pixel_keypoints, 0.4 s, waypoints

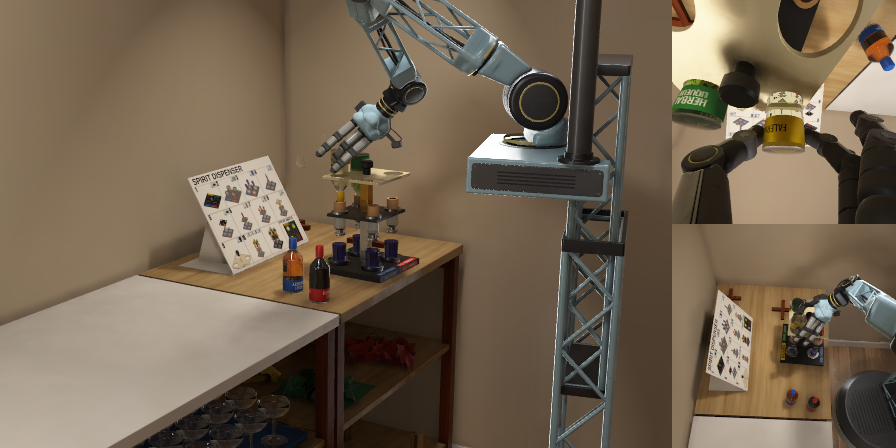R 18 -194 2815, -64 65 42, -39 20 -90, 46, tips 0 -36 175, 30 95 176, 0 34 177, -30 95 176. Base. Camera 827, 1 -97 -24

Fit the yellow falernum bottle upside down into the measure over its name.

R533354500509396498502400502t500533488i500500500m500452478r500500500
